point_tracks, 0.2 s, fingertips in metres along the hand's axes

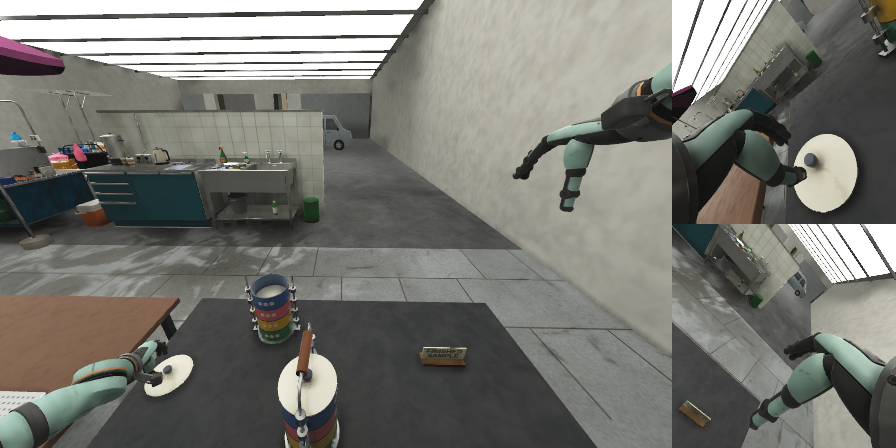R 319 -57 347, 1 79 61, 1 -61 79, 81, tips 13 -10 103, 18 89 104, 3 90 105. L -490 385 620, -8 77 63, 31 62 -72, 42, tips 12 -12 104, 20 -66 105, 5 -66 105. Base. Camera 696, 0 -90 -43
0: (594.5, 98.6, 0.274)
1: (566.9, 203.8, 0.307)
2: (519.8, 172.4, 0.387)
3 thumb: (0.013, -0.010, 0.103)
4 index: (0.018, 0.089, 0.104)
5 middle: (0.003, 0.090, 0.105)
10: (137.3, 343.1, 0.545)
11: (154.8, 374.3, 0.598)
12: (160.8, 350.4, 0.643)
13 thumb: (0.012, -0.012, 0.104)
14 index: (0.020, -0.066, 0.105)
15 middle: (0.005, -0.066, 0.105)
base: (0.000, 0.000, 0.000)

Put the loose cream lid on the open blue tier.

0: (593.6, 98.8, 0.275)
1: (566.2, 203.7, 0.308)
2: (519.3, 172.4, 0.388)
10: (142.8, 345.4, 0.565)
11: (159.5, 375.1, 0.619)
12: (164.8, 351.9, 0.664)
13 thumb: (0.013, -0.012, 0.104)
14 index: (0.020, -0.067, 0.105)
